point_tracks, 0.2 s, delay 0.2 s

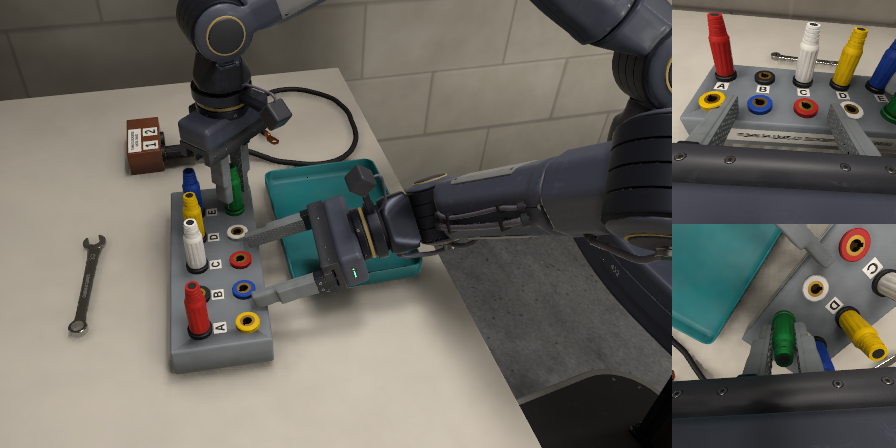R -135 -48 815, -2 75 66, -56 54 -63, 21. L -91 50 744, -95 30 3, -18 -65 74, 90. Camera 585, 2 -75 -66
0: (222.7, 105.6, 0.736)
1: (241.7, 178.4, 0.828)
2: (221.1, 193.9, 0.802)
10: (354.8, 234.9, 0.741)
11: (254.7, 234.4, 0.785)
12: (263.4, 299.3, 0.704)

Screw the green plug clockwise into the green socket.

0: (222.9, 107.5, 0.738)
1: (237.9, 184.6, 0.822)
2: (225.4, 190.7, 0.812)
10: (355.3, 238.7, 0.745)
11: (256.5, 239.6, 0.791)
12: (265.2, 304.5, 0.710)
